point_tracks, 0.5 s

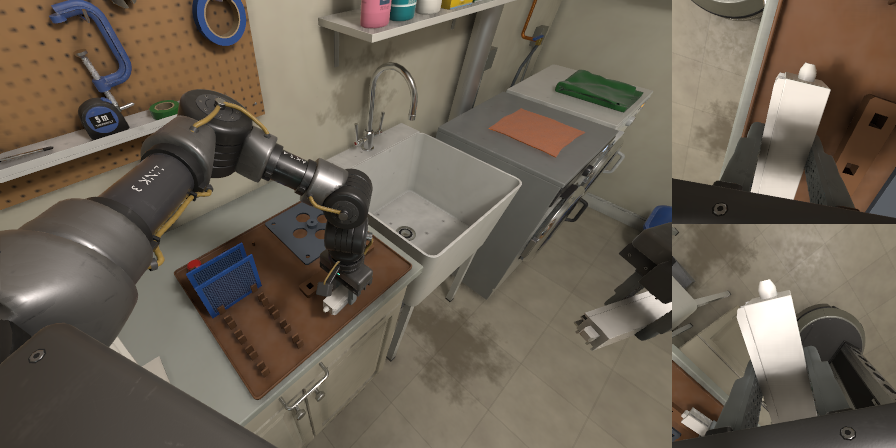R 393 122 414, 0 70 72, 30 69 -66, 35. L 21 161 728, 0 69 72, -73 -49 47, 35. Base. Head 25 46. Camera 1582, 0 -70 -72
0: (709.8, 259.4, 0.328)
1: (613.0, 297.1, 0.432)
2: (651.8, 334.1, 0.395)
10: (344.8, 260.9, 0.641)
11: (335.1, 285.0, 0.741)
12: (352.8, 299.1, 0.715)
base: (0.000, 0.000, 0.000)
head: (0.430, 0.801)

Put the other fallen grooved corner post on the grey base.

0: (710.1, 259.5, 0.327)
1: (616.9, 300.7, 0.428)
2: (647.4, 329.7, 0.399)
10: (344.7, 254.6, 0.628)
11: (336.6, 281.8, 0.724)
12: (351.0, 293.1, 0.703)
head: (0.429, 0.803)
